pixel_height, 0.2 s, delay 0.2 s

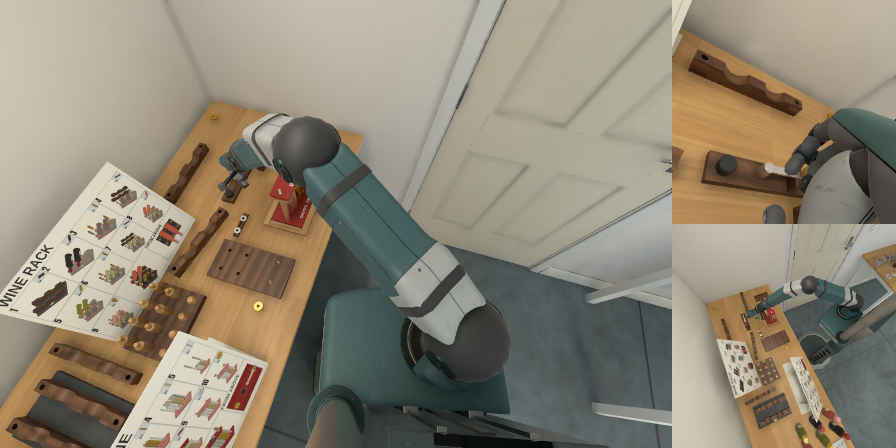R -309 785 548, 0 100 0, -68 0 73, 19, tips 16 23 107, 17 71 108, 6 44 74. Base. Head 4 64. Camera 929, 0 90 45, 100 0 0

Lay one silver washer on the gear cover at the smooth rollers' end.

R237178143500500500501t500500500i500500500m500500500 B440500505 E500500
